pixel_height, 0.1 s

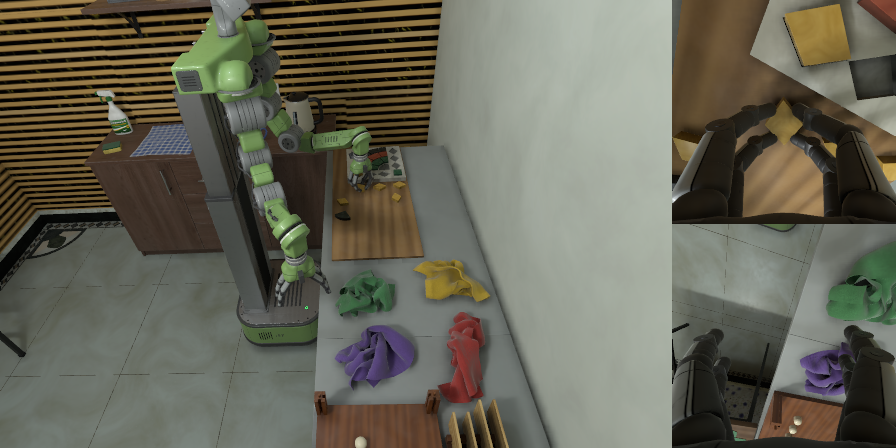R -158 950 740, 0 100 0, 96 0 28, 126, tips 18 -74 147, 18 74 147, -18 74 147, -18 -74 147. L 46 1098 1443, 0 100 0, 89 0 45, 15, tips 19 15 146, 18 -16 146, -18 -14 147, -18 15 146. Base. Camera 1129, -4 68 74, 100 6 0

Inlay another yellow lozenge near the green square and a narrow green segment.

Ri500500500m500500500r500500500 L360184036500500500485t500491496i500514495m500514495r500486495 B500500500
